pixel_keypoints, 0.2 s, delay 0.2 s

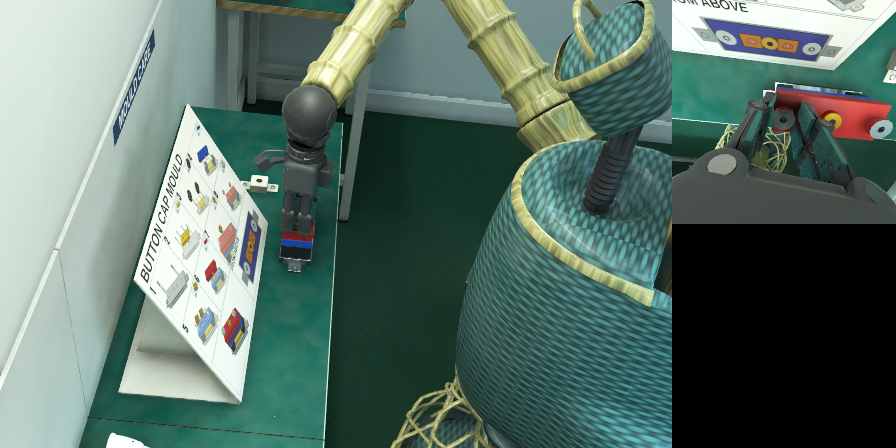R -67 -12 1485, -10 73 67, 22 -65 73, 31. Camera 1099, 10 -73 -67

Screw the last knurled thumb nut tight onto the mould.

R467412500455495506470484493
